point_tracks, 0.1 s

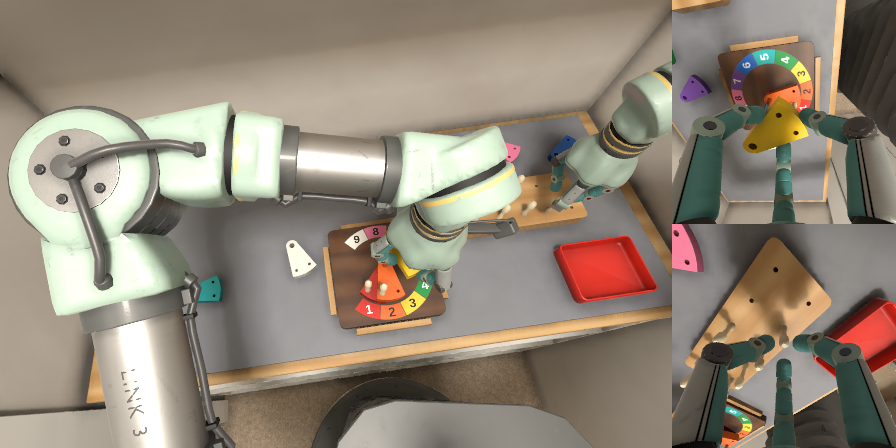R 425 -54 647, 5 43 90, 35 84 -42, 24, tips 0 -20 146, 17 10 146, -17 10 146. L 113 51 515, 2 39 92, 51 79 -34, 41, tips 0 27 146, 26 -15 146, -24 -14 146. Base. Camera 683, -5 -43 -90
0: (604.9, 154.7, 0.539)
1: (556.0, 184.8, 0.657)
2: (570.7, 203.6, 0.638)
3: (0.000, -0.020, 0.146)
4: (0.017, 0.010, 0.146)
5: (-0.017, 0.010, 0.146)
10: (429.3, 227.0, 0.405)
11: (423.3, 274.6, 0.505)
12: (399.3, 240.9, 0.526)
13: (0.000, 0.027, 0.146)
14: (0.026, -0.015, 0.146)
15: (-0.024, -0.014, 0.146)
base: (0.000, 0.000, 0.000)

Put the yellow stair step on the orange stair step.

0: (601.9, 157.7, 0.546)
1: (554.1, 187.0, 0.663)
2: (568.7, 205.8, 0.644)
3: (0.000, -0.019, 0.146)
4: (0.016, 0.010, 0.146)
10: (427.7, 229.4, 0.411)
11: (418.9, 271.9, 0.513)
12: (400.8, 246.7, 0.529)
13: (0.001, 0.018, 0.143)
14: (0.008, -0.007, 0.138)
15: (-0.008, -0.008, 0.140)
